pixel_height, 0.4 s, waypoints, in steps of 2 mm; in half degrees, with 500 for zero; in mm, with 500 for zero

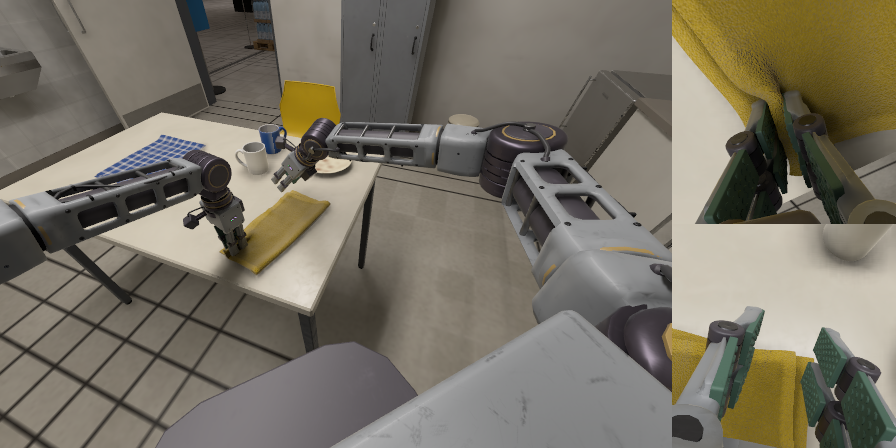R -155 477 680, -51 76 39, 61 0 80, 42. L -269 540 470, 0 100 0, 80 0 -60, 10. Camera 1326, 0 70 71, 100 0 0

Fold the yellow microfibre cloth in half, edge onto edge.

R285178424 L234243392500500500495
